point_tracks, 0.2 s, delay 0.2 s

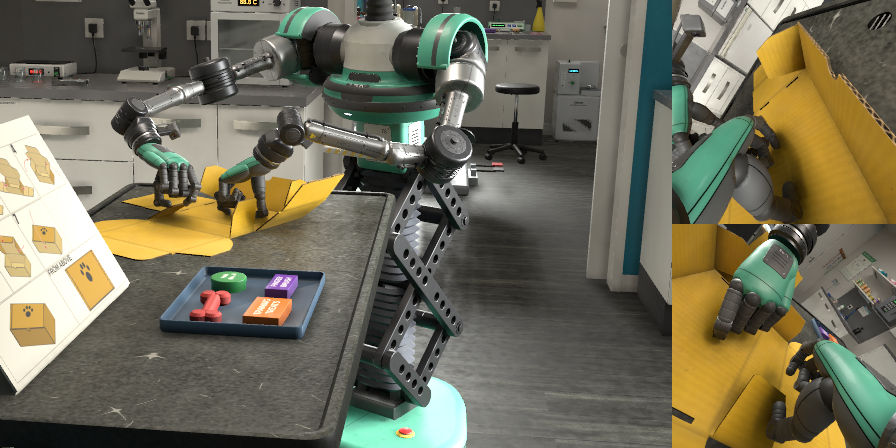R -310 -29 1939, 7 100 -3, 79 -7 -60, 22, tips 17 21 107, 17 72 108, 6 43 75, -10 40 67, -22 39 60. L -193 -10 1997, -9 99 12, 89 14 -43, 29, tips 16 -16 107, 16 -78 107, 6 -43 74, -9 -40 66, -22 -39 60. Base. Camera 484, 2 -97 -25
0: (172.3, 146.7, 1.943)
1: (168.5, 208.8, 1.952)
2: (183.7, 207.0, 1.927)
3: (0.017, 0.021, 0.107)
4: (0.017, 0.072, 0.108)
5: (0.006, 0.043, 0.075)
6: (-0.010, 0.040, 0.067)
7: (-0.022, 0.039, 0.060)
10: (244.2, 158.7, 1.983)
11: (249.6, 219.8, 1.986)
12: (228.8, 216.6, 2.007)
13: (0.016, -0.016, 0.107)
14: (0.016, -0.078, 0.107)
15: (0.006, -0.043, 0.074)
16: (-0.009, -0.040, 0.066)
17: (-0.022, -0.039, 0.060)
base: (0.000, 0.000, 0.000)

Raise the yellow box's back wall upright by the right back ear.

0: (159.6, 139.5, 1.955)
1: (154.3, 200.7, 1.968)
2: (167.0, 200.4, 1.946)
3: (0.017, 0.024, 0.107)
4: (0.018, 0.065, 0.108)
7: (-0.021, 0.038, 0.059)
10: (243.4, 163.0, 1.985)
11: (250.8, 224.1, 1.987)
12: (228.7, 221.1, 2.010)
13: (0.016, -0.017, 0.107)
14: (0.015, -0.083, 0.111)
17: (-0.021, -0.039, 0.060)
